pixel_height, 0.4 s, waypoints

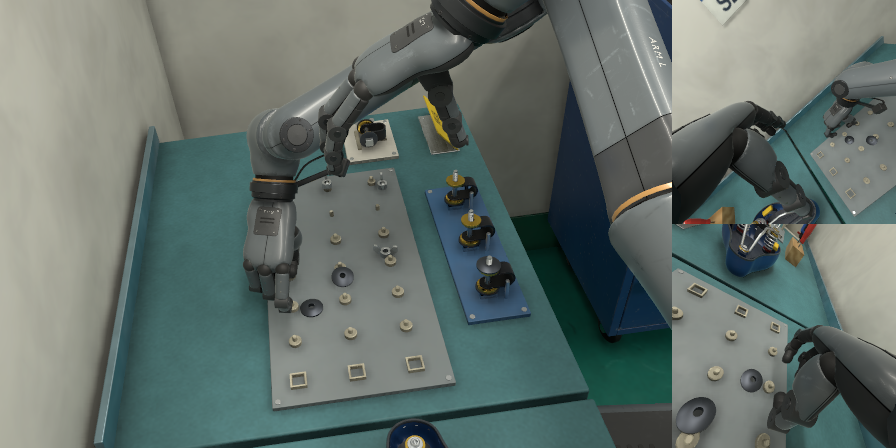R -131 714 666, 0 100 -1, -21 -1 -98, 25, tips 17 18 107, 27 75 109, 6 44 74, -13 40 67. L 26 384 551, 0 100 0, 100 0 -1, 96, tips 17 13 122, 29 -106 123, 6 -107 125, -18 -107 121. Camera 753, -6 66 75, 100 8 0

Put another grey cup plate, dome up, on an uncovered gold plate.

R308307002500500500501t500499500i500500500m500500500r500500499 L395138369
